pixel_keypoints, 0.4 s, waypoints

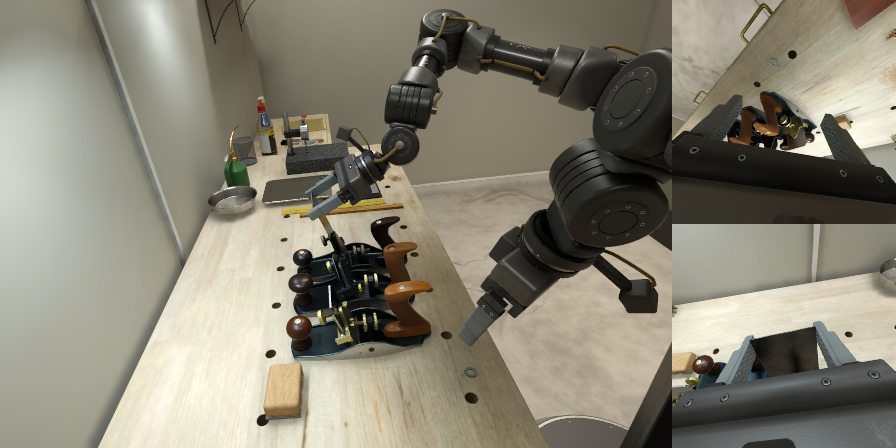R -47 -43 801, -83 50 23, -10 -55 83, 72. L 202 111 490, -14 66 73, -79 37 -49, 100. Camera 543, -9 -86 -51

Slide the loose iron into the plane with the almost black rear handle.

R526424498478486503476456493 L709543500
